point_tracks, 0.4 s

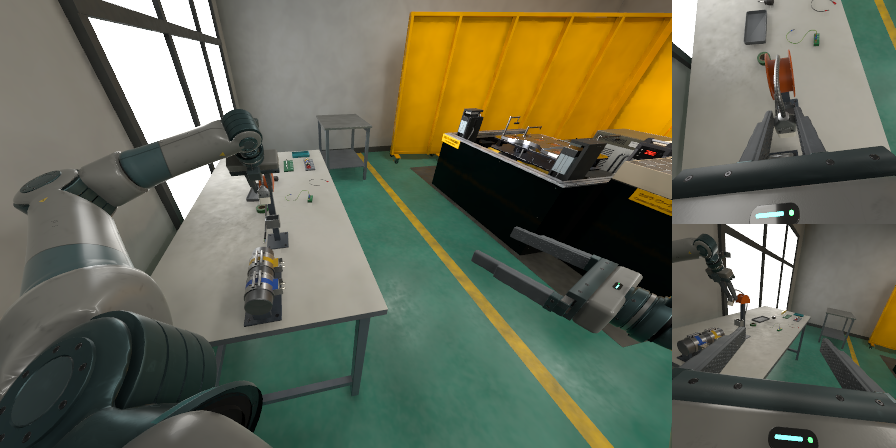R 326 43 451, -52 -44 73, 86 -31 42, 128. L -238 -117 746, -12 34 93, 98 -11 16, 35. Camera 641, 0 -81 -59
0: (579.1, 283.1, 0.362)
1: (477.7, 258.5, 0.420)
2: (519.4, 232.4, 0.481)
10: (254.5, 166.2, 0.633)
11: (270.9, 186.4, 0.750)
12: (253.6, 187.8, 0.741)

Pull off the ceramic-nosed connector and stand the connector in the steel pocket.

0: (579.2, 283.1, 0.362)
1: (477.8, 258.6, 0.419)
2: (519.4, 232.4, 0.481)
10: (260.6, 194.4, 0.690)
11: (273.8, 200.5, 0.812)
12: (260.8, 201.6, 0.806)
